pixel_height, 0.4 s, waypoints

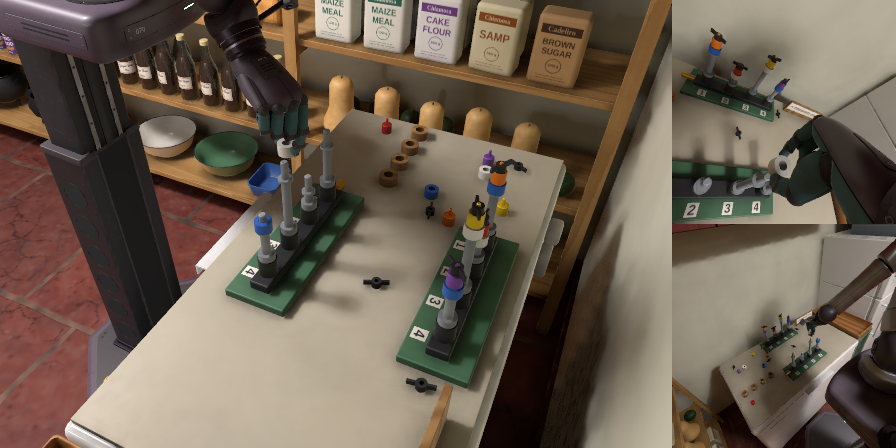R -73 482 733, 2 100 -3, 67 -4 -74, 13, tips 15 27 124, 15 64 125, 6 45 63, -9 41 56, -22 41 51. Base. Camera 739, 0 66 75, 100 0 0

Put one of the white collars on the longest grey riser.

R283145248501497501487t501509498i501491497m500500500r499502499l500500500 B499500500
